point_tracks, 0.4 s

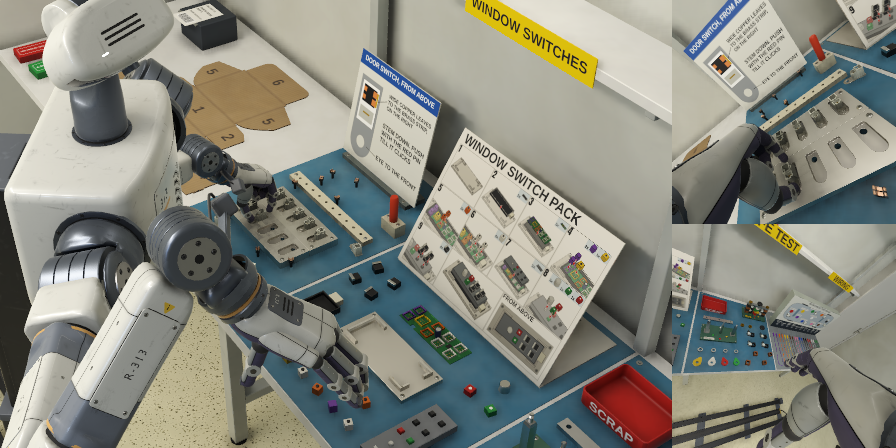R -37 168 1141, 0 78 63, 100 3 -4, 96, tips 15 -12 123, 21 106 124, 4 106 125, -13 107 122, -28 104 102. L -160 -26 2200, 7 75 66, -79 44 -42, 19, tips 15 -24 124, 16 -71 126, 6 -45 69, -10 -41 61, -21 -39 56. Base. Camera 1392, 0 -78 -63
0: (298.6, 297.0, 1.065)
1: (247.7, 376.2, 1.143)
2: (354.3, 380.1, 1.139)
3: (0.015, -0.012, 0.123)
4: (0.021, 0.106, 0.124)
5: (0.004, 0.106, 0.125)
6: (-0.013, 0.107, 0.122)
7: (-0.028, 0.104, 0.102)
10: (251.9, 165.8, 2.120)
11: (251.1, 214.6, 2.192)
12: (266.3, 206.5, 2.208)
13: (0.015, -0.024, 0.124)
14: (0.016, -0.071, 0.126)
15: (0.006, -0.045, 0.069)
16: (-0.010, -0.041, 0.061)
17: (-0.021, -0.039, 0.056)
base: (0.000, 0.000, 0.000)

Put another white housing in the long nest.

0: (298.5, 296.9, 1.065)
1: (247.6, 376.2, 1.143)
2: (354.2, 380.0, 1.139)
10: (251.9, 164.1, 2.118)
11: (251.0, 213.1, 2.189)
12: (266.4, 204.9, 2.206)
13: (0.015, -0.023, 0.125)
14: (0.015, -0.070, 0.126)
15: (0.006, -0.045, 0.071)
16: (-0.010, -0.041, 0.064)
17: (-0.021, -0.039, 0.059)
